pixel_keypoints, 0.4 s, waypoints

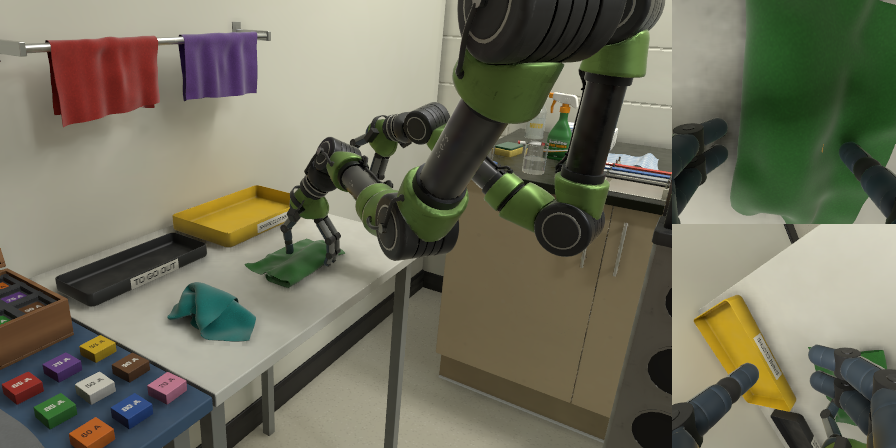R 48 -122 1335, -49 63 60, 43 78 -46, 39, tips 0 -29 146, 12 28 146, -12 28 147. L -59 64 1258, 0 93 36, -87 -18 46, 88, tips 0 53 146, 12 -52 147, -12 -52 147. Base. Camera 549, 2 -93 -37

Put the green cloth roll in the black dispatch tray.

R547367500513406501526437499t500500500i500500500m500499500 L472471503452539504495556502t500501500i500500500m500500500 B500500500
